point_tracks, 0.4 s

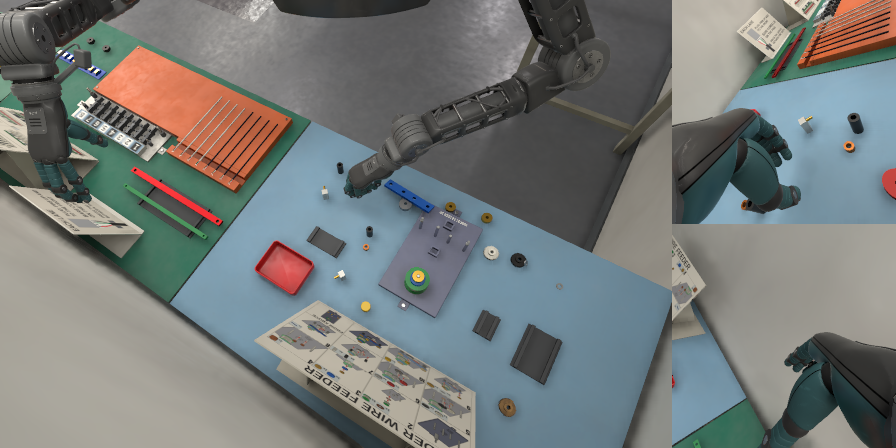R -449 -102 711, 10 40 91, -6 92 -40, 96, tips 15 -12 123, 21 106 124, 4 106 125, -13 107 122. L 77 -93 1010, 10 41 91, 97 -25 1, 33, tips 15 -22 124, 23 -71 125, 6 -71 125, -10 -40 66. Base. Camera 974, -10 -40 -91
0: (39.6, 127.0, 0.602)
1: (101.0, 141.7, 0.734)
2: (81.3, 195.7, 0.688)
3: (0.015, -0.012, 0.123)
4: (0.021, 0.106, 0.124)
5: (0.004, 0.106, 0.125)
6: (-0.013, 0.107, 0.122)
10: (362.7, 162.0, 0.901)
11: (374.1, 184.8, 1.010)
12: (354.4, 189.9, 1.009)
13: (0.015, -0.022, 0.124)
14: (0.023, -0.071, 0.125)
15: (0.006, -0.071, 0.125)
16: (-0.010, -0.040, 0.066)
base: (0.000, 0.000, 0.000)

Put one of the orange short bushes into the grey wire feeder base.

0: (39.8, 127.1, 0.602)
1: (101.1, 141.7, 0.734)
2: (81.4, 195.8, 0.688)
10: (347.5, 143.7, 0.964)
11: (359.7, 166.6, 1.074)
12: (341.5, 172.1, 1.073)
15: (0.006, -0.072, 0.125)
16: (-0.010, -0.040, 0.065)
